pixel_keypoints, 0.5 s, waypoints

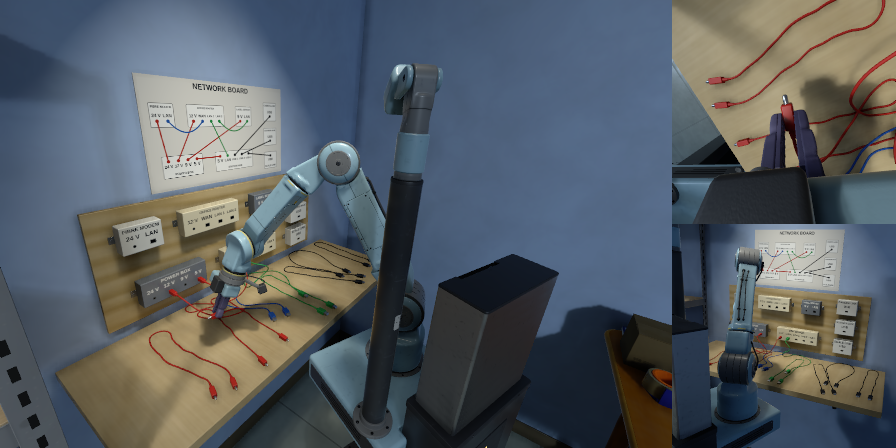R -311 233 810, -37 93 6, -64 -30 70, 11. Base. Camera 1496, 6 -93 -36

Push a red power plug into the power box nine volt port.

R384561508367614549370609545 B500500500
